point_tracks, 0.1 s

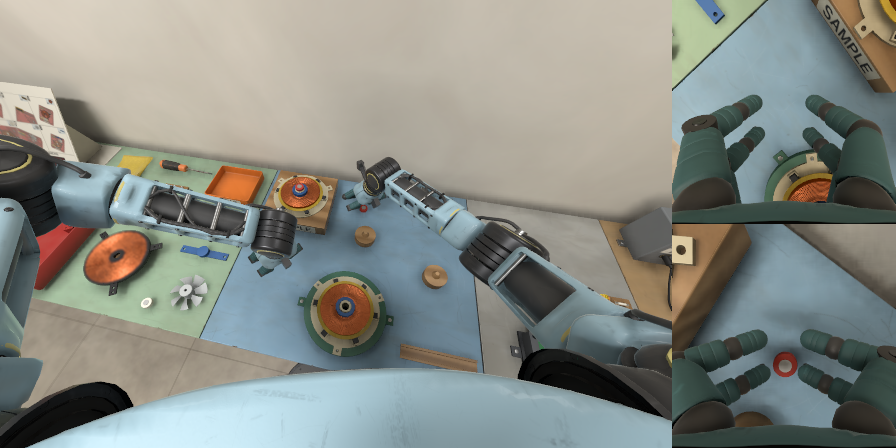R 82 -78 816, -16 20 97, 92 -33 22, 25, tips 19 -20 109, 19 21 109, -19 20 109, -19 -20 109. L -149 80 612, -22 28 93, 78 -52 34, 39, tips 19 28 131, 19 -28 131, -19 -28 131, -19 28 131. Base. Head -4 57. Camera 673, 0 -54 -84
0: (370.2, 187.5, 0.700)
1: (353.6, 201.8, 0.812)
2: (365.6, 197.6, 0.821)
3: (0.019, -0.020, 0.109)
4: (0.019, 0.021, 0.109)
5: (-0.019, 0.020, 0.109)
6: (-0.019, -0.020, 0.109)
10: (274.8, 245.3, 0.500)
11: (285.6, 248.3, 0.622)
12: (265.0, 261.7, 0.602)
13: (0.019, 0.028, 0.131)
14: (0.019, -0.028, 0.131)
15: (-0.019, -0.028, 0.131)
16: (-0.019, 0.028, 0.131)
base: (0.000, 0.000, 0.000)
head: (-0.064, 0.995)

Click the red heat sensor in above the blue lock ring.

0: (370.0, 190.4, 0.711)
1: (353.5, 204.0, 0.822)
2: (365.5, 199.9, 0.832)
3: (0.019, -0.021, 0.109)
6: (-0.019, -0.021, 0.109)
10: (274.8, 245.3, 0.500)
11: (285.6, 248.3, 0.622)
12: (265.1, 261.7, 0.602)
16: (-0.019, 0.028, 0.132)
head: (-0.061, 0.996)
